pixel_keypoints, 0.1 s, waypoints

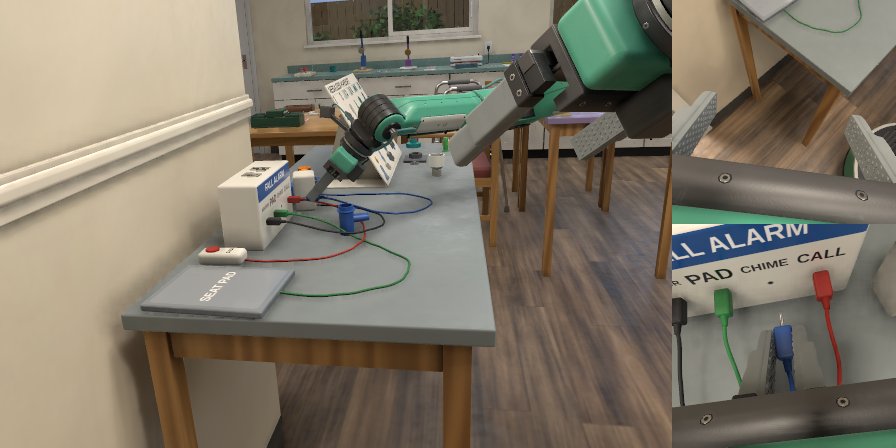R -44 -64 1170, -63 68 37, 19 -32 93, 15. L 143 -59 412, -37 41 84, 90 -8 44, 110. Base. Camera 384, -6 -95 -32

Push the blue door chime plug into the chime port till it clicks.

R501404504464468510466464498 L836208502755375501623381502 B500500500
